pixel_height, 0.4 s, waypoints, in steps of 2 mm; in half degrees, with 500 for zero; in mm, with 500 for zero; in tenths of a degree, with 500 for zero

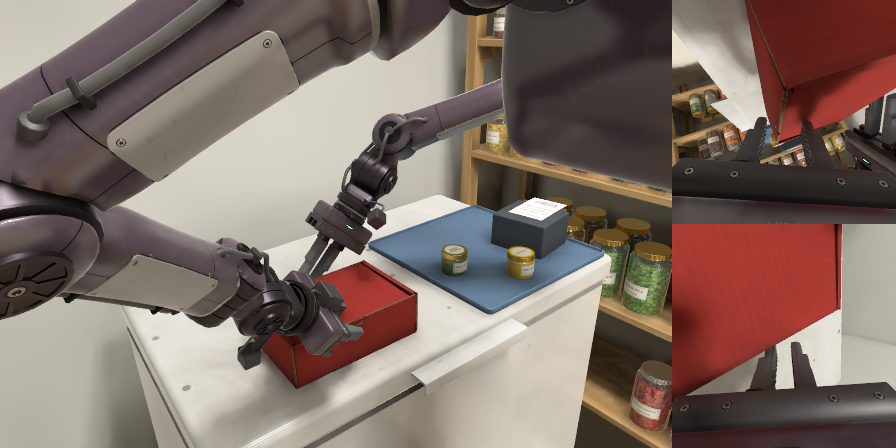R -71 432 787, -59 75 -31, -66 -67 -35, 16. L -11 434 636, 48 60 64, -50 -41 76, 39. Base. Camera 1363, -2 40 92, 100 6 0

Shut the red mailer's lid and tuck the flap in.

R309271466 L344323463499500500499 B500500500
